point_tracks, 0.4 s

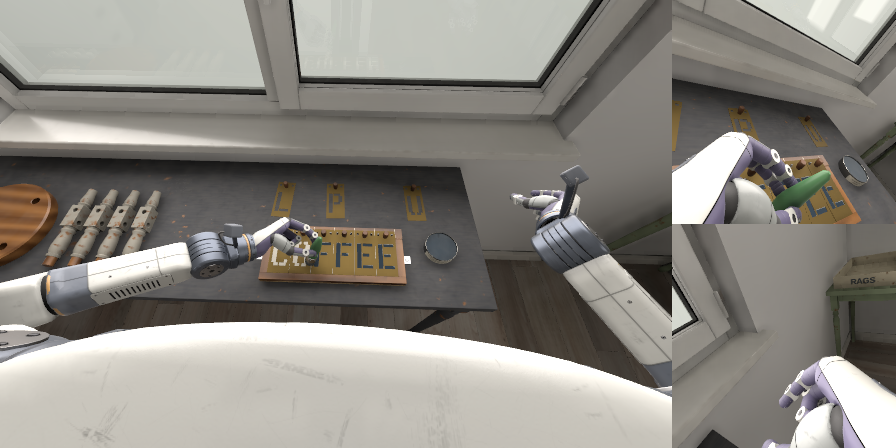R 431 -64 594, -15 -33 93, 98 -17 10, 21, tips 15 22 124, 15 72 125, 6 43 74, -10 40 66, -22 39 60. L -54 52 613, 87 41 27, -19 79 -59, 15, tips 14 -31 124, 23 -60 126, 5 -61 125, -10 -43 56, -22 -42 51. Base. Head 4 60. Camera 1439, 0 -50 -87
0: (579.6, 209.9, 0.482)
1: (517.4, 196.1, 0.592)
2: (533.9, 193.2, 0.596)
3: (0.015, 0.022, 0.124)
4: (0.015, 0.072, 0.125)
5: (0.006, 0.043, 0.074)
6: (-0.010, 0.040, 0.066)
7: (-0.022, 0.039, 0.060)
10: (263.4, 224.2, 0.580)
11: (310.1, 251.6, 0.603)
12: (313.7, 239.2, 0.623)
13: (0.014, -0.031, 0.124)
14: (0.023, -0.060, 0.126)
15: (0.005, -0.061, 0.125)
16: (-0.010, -0.043, 0.056)
17: (-0.022, -0.042, 0.051)
base: (0.000, 0.000, 0.000)
head: (0.071, 1.048)

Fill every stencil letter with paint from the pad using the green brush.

0: (579.6, 209.9, 0.482)
1: (517.4, 196.0, 0.591)
2: (533.9, 193.2, 0.595)
3: (0.015, 0.021, 0.124)
4: (0.015, 0.073, 0.125)
5: (0.006, 0.043, 0.075)
7: (-0.021, 0.039, 0.059)
10: (253.1, 225.6, 0.577)
11: (301.3, 250.4, 0.604)
12: (303.6, 243.0, 0.616)
13: (0.016, -0.052, 0.117)
14: (0.022, -0.049, 0.122)
15: (0.006, -0.053, 0.121)
17: (-0.021, -0.041, 0.052)
